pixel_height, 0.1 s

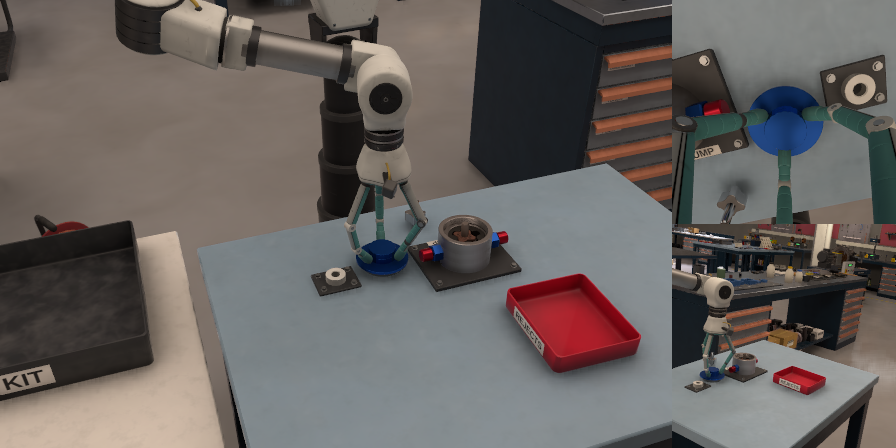R 54 701 946, 0 100 0, -89 0 46, 43, tips 0 -27 198, 25 14 199, -24 15 199. Camera 730, -2 56 83, 100 4 0

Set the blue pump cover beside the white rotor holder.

R382245039500500500511t500494500i505503500m494503500
